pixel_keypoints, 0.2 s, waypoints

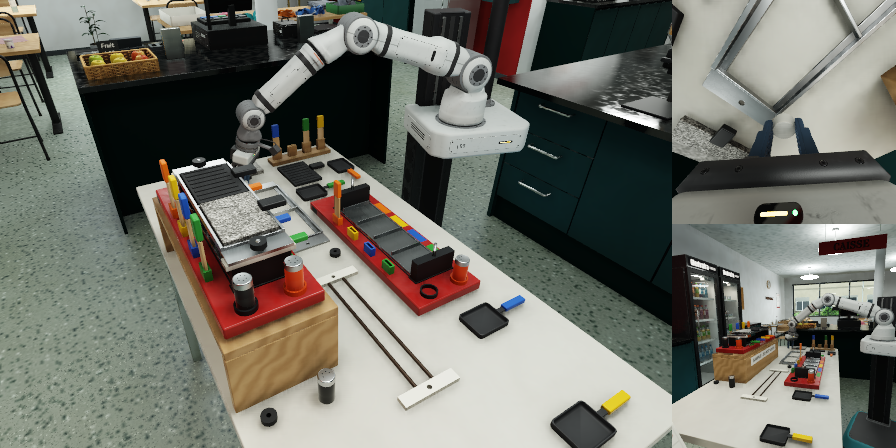R -287 -128 1374, -21 79 57, -19 54 -82, 30. Base. Camera 719, 0 -83 -56

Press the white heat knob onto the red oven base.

R428383489426431484422436502 B500500500
